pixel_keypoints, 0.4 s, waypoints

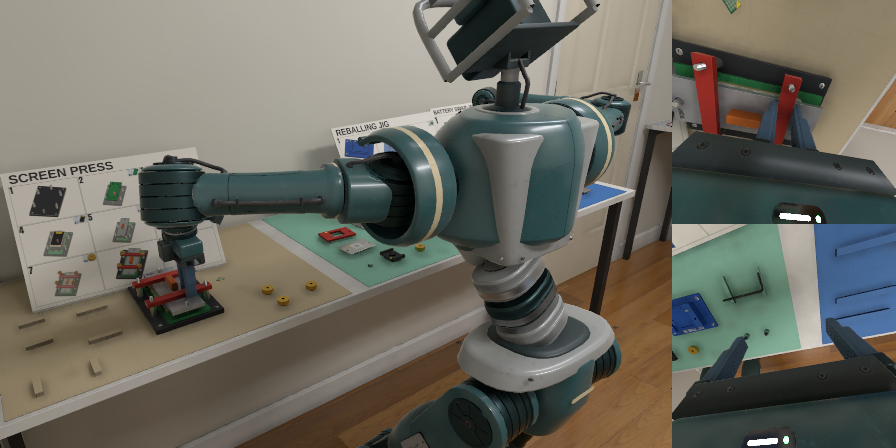R 406 -141 1465, 2 93 36, 82 -22 53, 110. L -304 132 1067, 2 93 37, 57 30 -76, 19. Base. Camera 564, -2 -93 -37

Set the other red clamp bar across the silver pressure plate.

L345514500357602494349587506 B500500500
